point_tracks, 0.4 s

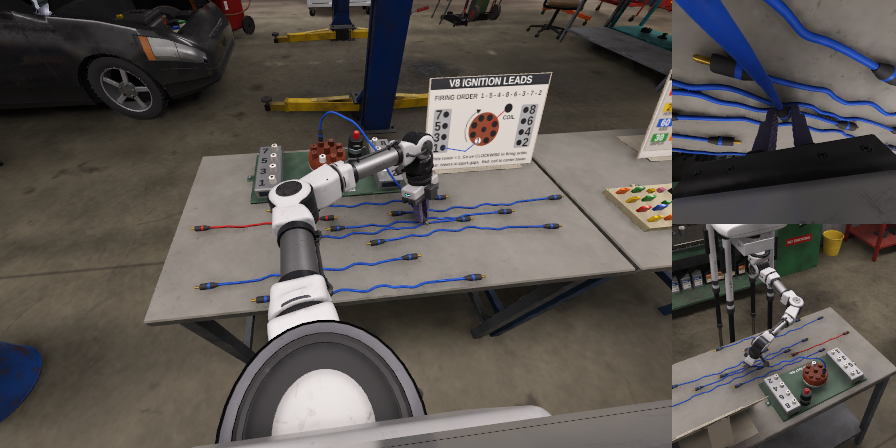R 265 -25 761, 25 79 56, 74 -53 41, 19. Base. Head -6 52. Camera 612, 0 -62 -79
0: (418.6, 180.3, 0.694)
1: (417.3, 218.3, 0.753)
2: (425.0, 211.7, 0.769)
base: (0.000, 0.000, 0.000)
head: (-0.105, 0.906)

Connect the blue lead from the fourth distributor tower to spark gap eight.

0: (418.4, 181.1, 0.696)
1: (419.0, 217.3, 0.759)
2: (423.0, 213.9, 0.767)
